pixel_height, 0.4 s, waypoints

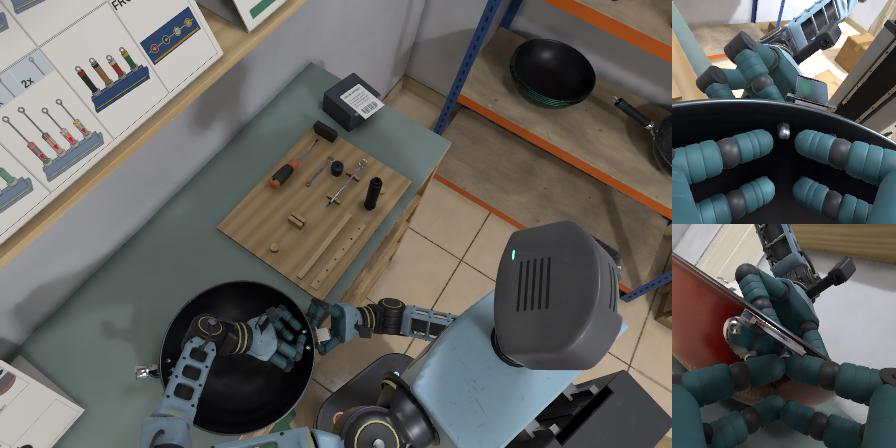R 17 1026 279, -93 -28 -23, -3 -57 82, 0, tips 19 -7 108, 19 8 109, -19 5 109, -19 -7 116. L 16 1029 260, 83 54 16, 33 -24 -91, 13, tips 19 14 109, 19 -14 109, -19 -14 109, -19 14 109. Base. Camera 1090, 8 88 46, 100 -9 0

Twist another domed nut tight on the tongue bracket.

Rt500503498i500494496m500499499r500502499 L301336061500500500491t500495500i500505500m500505500r500495500 B500500500
